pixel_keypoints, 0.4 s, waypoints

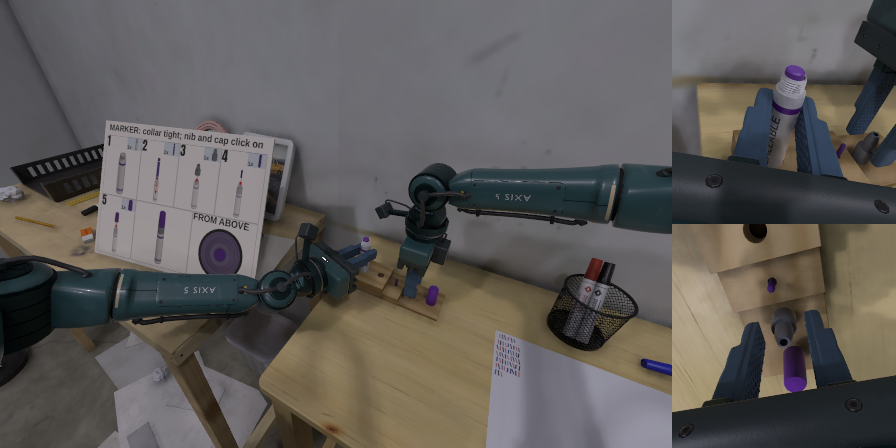R 151 117 555, 0 84 55, 50 -47 72, 32. L 61 56 578, 77 -26 58, 63 43 -65, 18. Base. Camera 441, 0 -83 -55

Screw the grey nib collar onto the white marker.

R585521512571606512579581511 L481571500532544511525536490 B500500500
